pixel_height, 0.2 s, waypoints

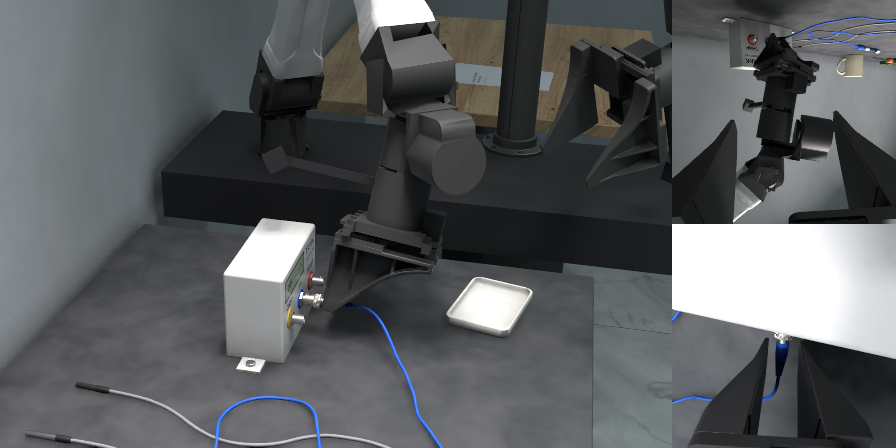R 4 519 898, -20 95 -26, 19 29 94, 24. L 257 405 994, -86 35 -38, 44 10 -89, 75. Camera 564, 1 44 90, 100 -1 0

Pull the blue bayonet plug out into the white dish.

R332300041501500500494 L571161158
